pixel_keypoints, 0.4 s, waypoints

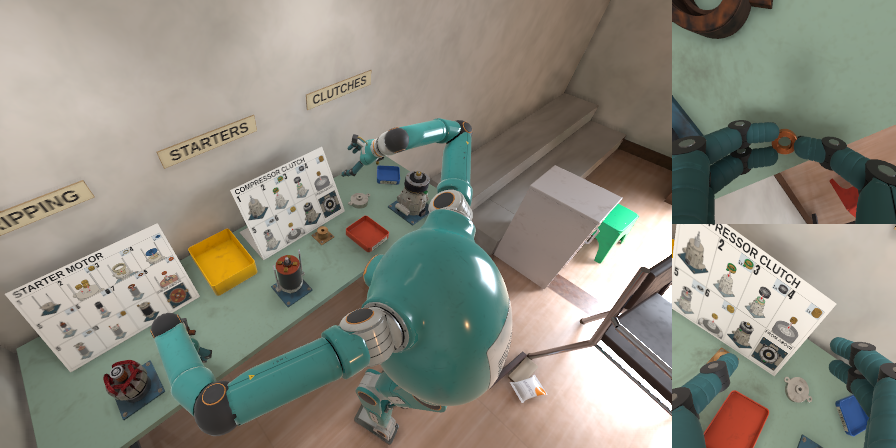R 47 -221 1211, -57 11 82, 29 -90 33, 85, tips 0 -52 146, 12 50 147, -12 50 147. L -431 416 1036, -4 67 74, 99 -9 13, 12, tips 0 17 129, 12 -12 131, -12 -12 131. Base. Camera 1087, 0 -68 -73

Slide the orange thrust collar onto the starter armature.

R534390500508426499516384501t500500500i500500500m500500500 L391636467391658474384656475t500497498i500503498m500503499 B500500500
